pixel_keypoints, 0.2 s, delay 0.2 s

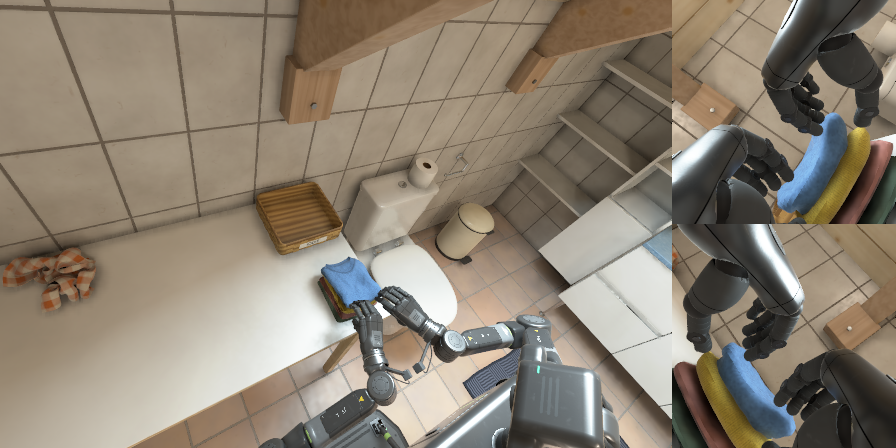R 145 244 1027, -57 -18 80, -49 -70 -51, 32, tips 15 23 124, 21 71 126, 4 71 125, -13 72 122, -28 74 109. L 67 268 984, -47 -21 86, -31 95 7, 34, tips 15 -23 124, 21 -71 125, 4 -71 125, -13 -72 122, -28 -73 110. Base. Camera 994, 23 -60 -76

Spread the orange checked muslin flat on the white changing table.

R573640499548622497542610502t500500500i500500500m500500500r500500500l500499500 L545663500518648500524619500t500500500i500500500m500500500r500500500l500501500 B500500500
